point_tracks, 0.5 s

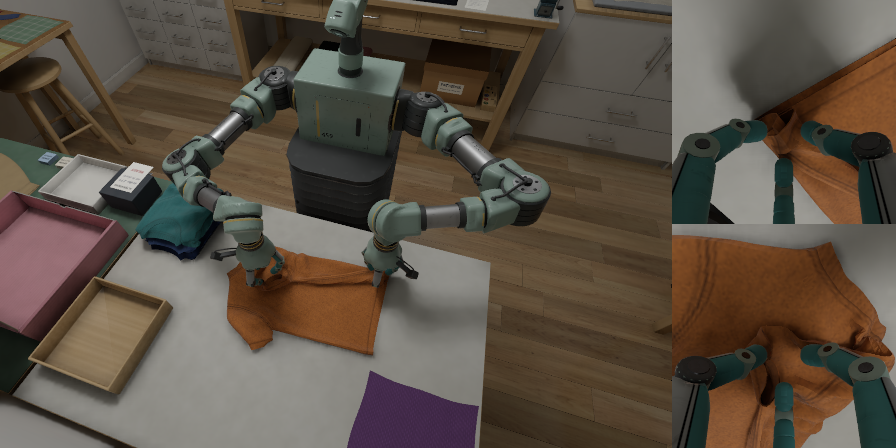R -193 127 919, 1 58 81, 30 -78 56, 36, tips 0 -26 147, 22 13 147, -22 13 147. L 116 132 931, 0 59 81, -29 77 -56, 36, tips 0 26 147, 22 -13 147, -23 -13 147. Base. Camera 863, 0 -59 -81
0: (253.2, 247.1, 0.822)
1: (257.7, 280.1, 0.903)
2: (266.4, 262.2, 0.934)
3: (0.000, -0.026, 0.147)
4: (0.022, 0.013, 0.147)
5: (-0.022, 0.013, 0.147)
10: (383.1, 248.3, 0.834)
11: (375.7, 281.0, 0.916)
12: (380.4, 263.3, 0.947)
13: (0.000, 0.026, 0.147)
14: (0.022, -0.013, 0.147)
15: (-0.023, -0.013, 0.147)
base: (0.000, 0.000, 0.000)

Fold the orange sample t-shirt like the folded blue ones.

0: (250.1, 242.2, 0.796)
1: (255.0, 276.7, 0.878)
2: (264.1, 258.3, 0.909)
4: (0.023, 0.013, 0.147)
5: (-0.023, 0.013, 0.147)
10: (384.2, 242.8, 0.802)
11: (376.4, 277.4, 0.883)
12: (381.3, 258.8, 0.915)
13: (0.000, 0.027, 0.147)
